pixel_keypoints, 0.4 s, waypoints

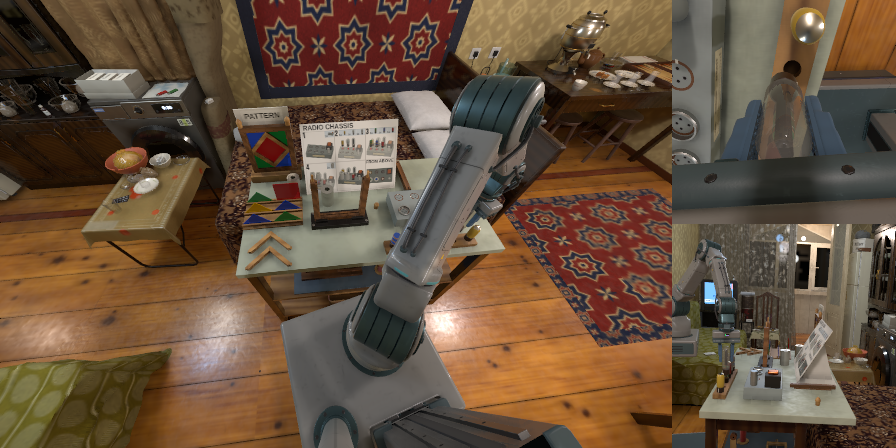R 456 -18 786, 0 59 81, 38 75 -54, 35. Base. Camera 767, 0 -59 -81

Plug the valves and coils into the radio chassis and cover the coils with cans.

R639437529616469516628477536 B500500500
